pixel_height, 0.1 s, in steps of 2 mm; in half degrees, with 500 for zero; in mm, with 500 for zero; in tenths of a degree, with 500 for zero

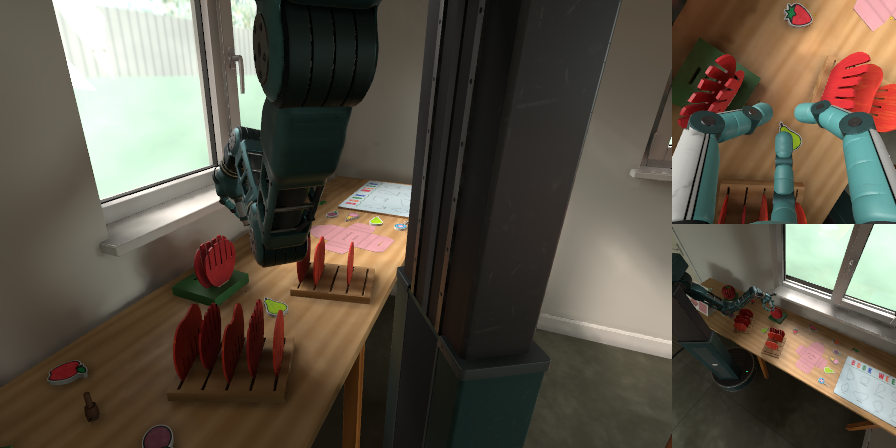R -229 354 918, 10 91 41, 95 3 -30, 25, tips 0 -21 152, 18 10 152, -18 11 152. Base. Camera 1353, 0 38 92, 100 -1 0

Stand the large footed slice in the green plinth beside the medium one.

R266216495499495499501t500500500i500500500m500500500 B500500500
